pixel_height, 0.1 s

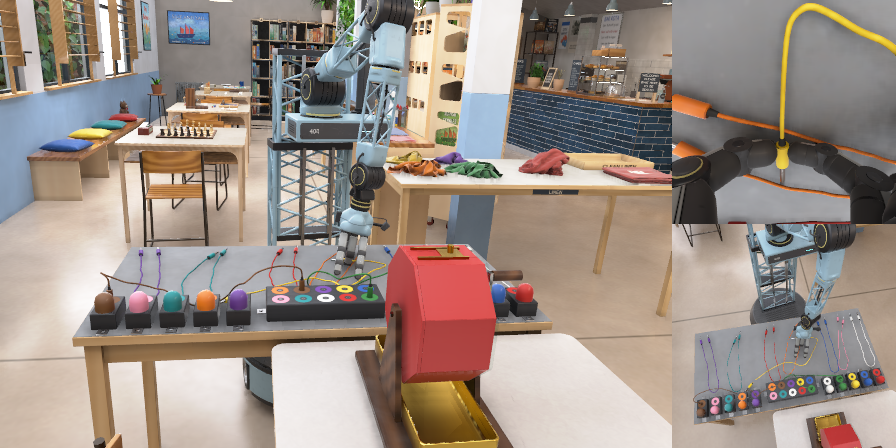R 59 610 1525, -17 98 -1, -2 -1 -100, 9, tips 0 -19 158, 30 124 157, 0 14 160, -30 125 157. Base. Camera 614, 1 31 95, 100 -4 0

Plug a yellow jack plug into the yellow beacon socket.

R346261002500500500491t500501498i500494505m500495497r500494505 B500500500
